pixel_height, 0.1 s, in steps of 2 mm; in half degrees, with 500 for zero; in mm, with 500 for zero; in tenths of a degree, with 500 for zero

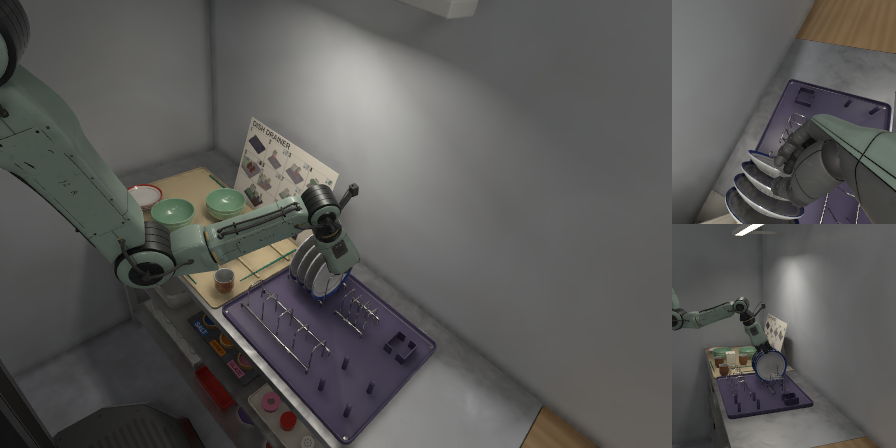R 117 713 770, -11 69 72, 64 60 -47, 15, tips 19 39 149, 30 73 150, 9 73 150, -13 48 79. Base. Camera 1729, 10 63 77, 99 -16 0

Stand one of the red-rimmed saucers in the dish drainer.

R335247512500500500499t500501500i500500500m500499500r500500501 B500500500
